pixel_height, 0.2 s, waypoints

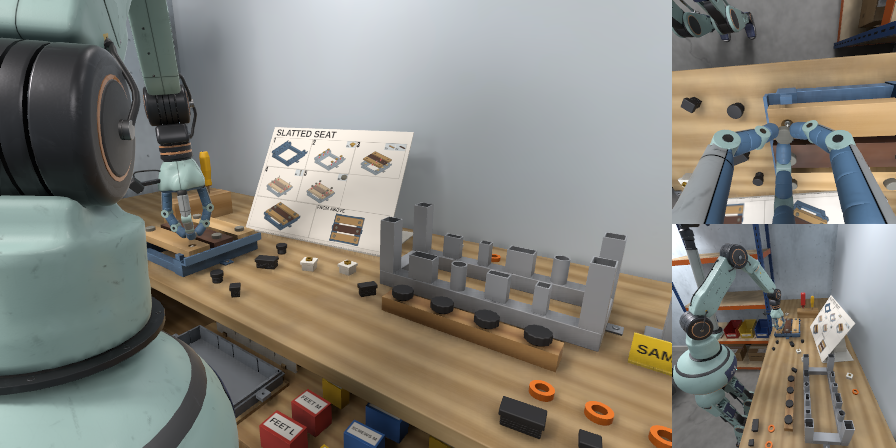R -304 267 801, 6 100 -1, -29 2 96, 16, tips 0 -16 146, 14 8 146, -14 7 146. Base. Camera 354, 0 30 95, 100 2 0

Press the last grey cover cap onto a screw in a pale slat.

R190230087500500500485t500507496i489493494m511495495 B500500500
